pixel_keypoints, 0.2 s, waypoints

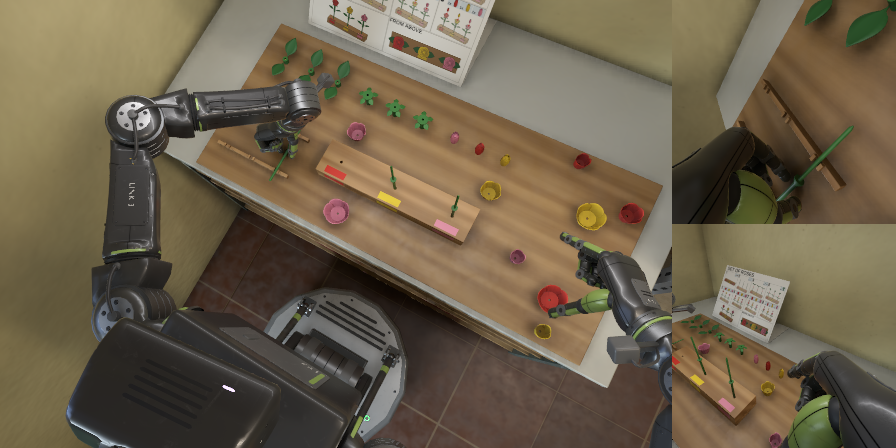R 344 77 700, -38 2 92, 20 -97 10, 72, tips 15 -12 123, 16 105 124, 6 44 74, -10 40 66, -22 39 60. L -119 -171 1076, 12 58 81, 82 40 -41, 9, tips 15 -30 125, 16 -63 126, 6 -44 74, -10 -41 66, -21 -39 59. Base. Camera 1017, -14 -21 -97

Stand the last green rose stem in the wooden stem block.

R801585500718616500727532500t500500500i500500500m500500500r500499500l501500500 L437331500453392501445388498t500494500i500506500m500500499r500500500l500500500 B500500500
